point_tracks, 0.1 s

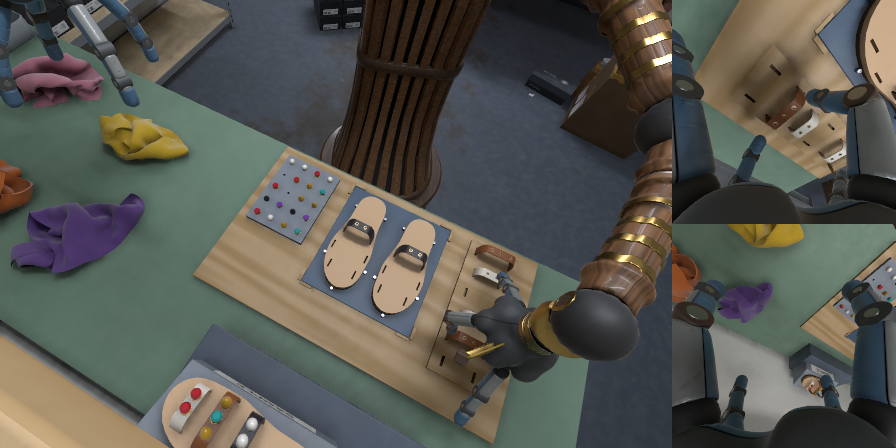R -402 -248 520, -8 65 75, 81 48 -33, 195, tips 0 -110 179, 109 0 179, 0 109 179, -109 0 179. L 286 235 635, -6 41 91, -89 -44 14, 91, tips 0 55 179, 144 0 159, 0 -55 179, -146 0 158. Camera 743, 6 -42 -91
0: (43.2, -19.6, 0.430)
1: (53.4, 50.3, 0.556)
2: (127.3, 93.9, 0.485)
3: (0.000, -0.110, 0.179)
4: (0.109, 0.000, 0.179)
5: (0.000, 0.109, 0.179)
6: (-0.109, 0.000, 0.179)
10: (513.1, 335.3, 0.526)
11: (452.5, 327.4, 0.643)
12: (505.5, 355.0, 0.628)
13: (0.000, 0.055, 0.179)
14: (0.144, 0.000, 0.159)
15: (0.000, -0.055, 0.179)
16: (-0.146, 0.000, 0.158)

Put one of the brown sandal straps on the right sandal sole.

0: (43.2, -19.7, 0.430)
1: (53.4, 50.2, 0.556)
2: (127.3, 93.9, 0.485)
10: (511.3, 335.8, 0.531)
11: (451.5, 327.9, 0.647)
12: (504.0, 355.2, 0.632)
14: (0.146, 0.000, 0.158)
